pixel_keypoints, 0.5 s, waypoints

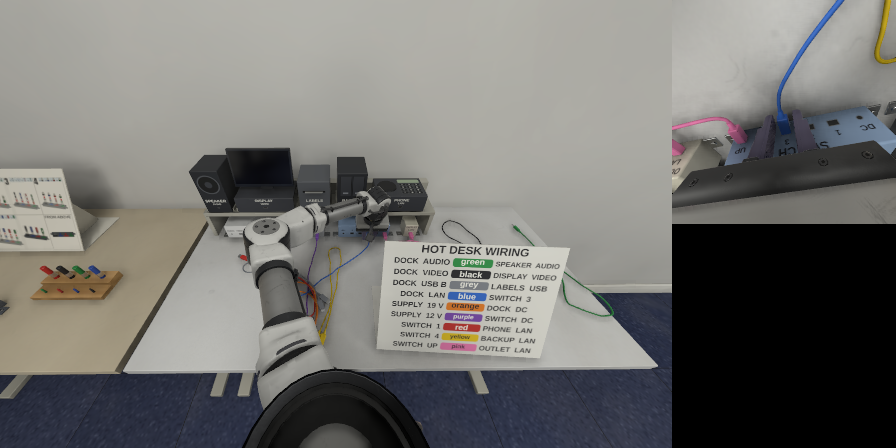R 126 48 872, 0 55 84, -100 0 0, 25. Base. Head 0 43. Camera 654, 0 -73 -68

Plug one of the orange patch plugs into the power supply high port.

R529454327533492344519492344 B500500500
